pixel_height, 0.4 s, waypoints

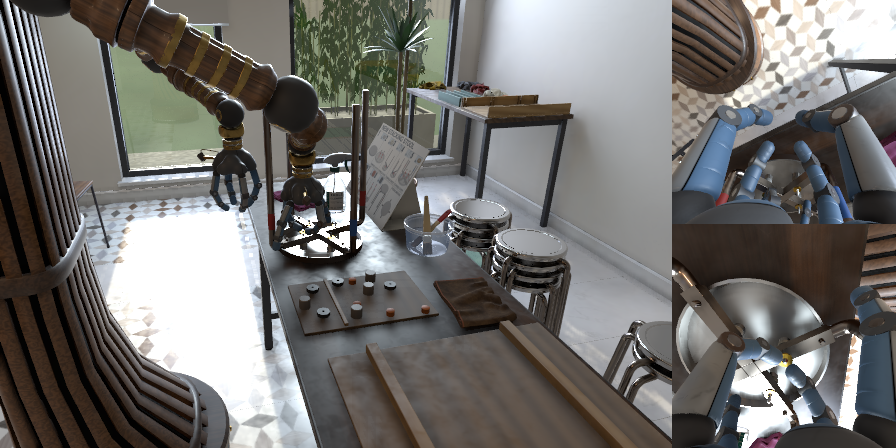R -92 628 1363, 0 100 0, -81 0 59, 14, tips 0 -16 163, 121 0 174, 0 17 162, -121 0 174. L -306 576 1464, 0 100 0, -51 0 86, 52, tips 0 36 179, 36 0 179, 0 -35 179, -36 0 179. Base. Camera 685, 0 40 92, 100 -1 0

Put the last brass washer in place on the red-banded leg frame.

R303234048500500500487t500504498i500500500m500497497r500500500 L237202109500500500501t500500500i500500500m500500500r500500500 B500500500
